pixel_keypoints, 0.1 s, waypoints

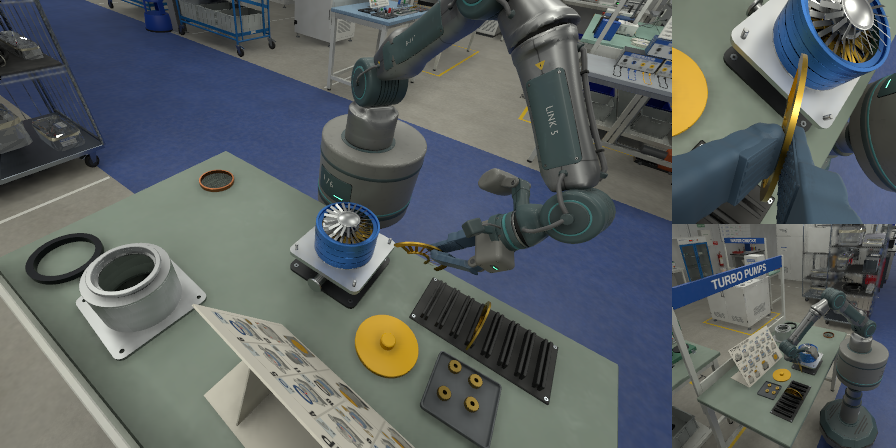R 205 57 636, -57 28 77, 24 -84 48, 3. Base. Camera 647, 10 -72 -69

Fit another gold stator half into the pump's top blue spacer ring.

R651518499596542502596531496 B501500500
